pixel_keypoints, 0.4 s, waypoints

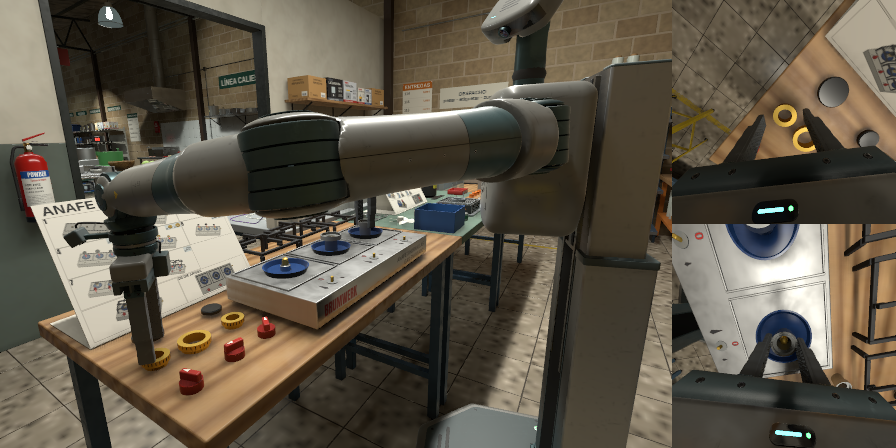R 94 -5 1165, 3 97 23, -61 -17 78, 45. L -317 205 621, 3 97 23, -28 -21 94, 70. Base. Camera 375, -3 -97 -23

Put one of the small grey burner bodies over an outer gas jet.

R528441500538500491520493508 L305578500321657503309700495 B500500500
